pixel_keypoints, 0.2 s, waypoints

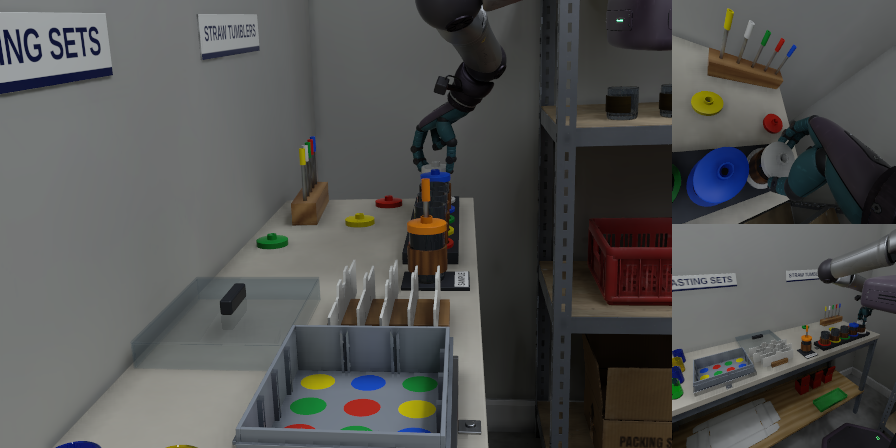R 203 -119 1582, 5 97 24, -70 -13 70, 49, tips 14 13 125, 24 77 125, 6 76 125, -10 43 56, -22 42 51. Base. Camera 385, -5 -97 -25

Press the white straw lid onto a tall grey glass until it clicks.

R596330501608421504588417498t506556477i497472493m499473490r499500500l500500500 B500500500
